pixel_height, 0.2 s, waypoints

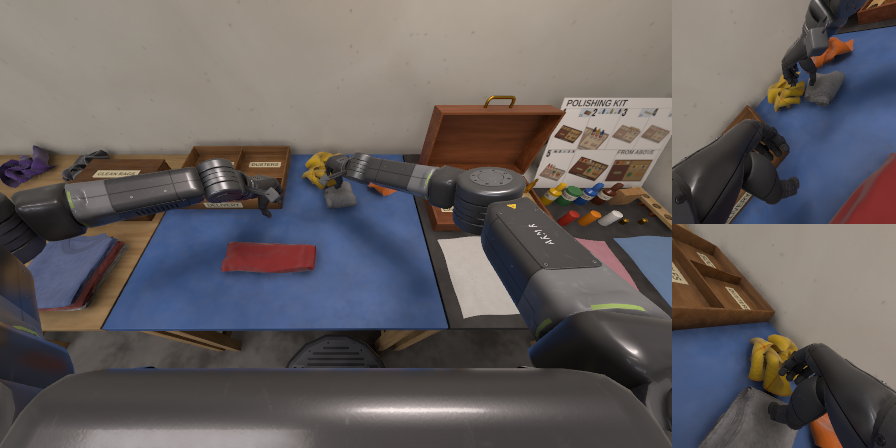R -8 568 595, -11 97 23, -42 -25 87, 41, tips 15 18 124, 21 74 126, 4 74 126, -12 74 121, -28 77 109. L -185 512 421, 0 100 0, -31 0 -95, 40, tips 15 -20 124, 21 -74 126, 4 -74 125, -13 -74 121, -27 -77 109. Base. Head 0 54. Camera 624, 0 82 58, 100 0 0

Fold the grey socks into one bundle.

R333177070496502498499t500501500i500500500m500500500r500500500l500500500 L272206112500500500499t500500500i500500500l500500500 B500500500
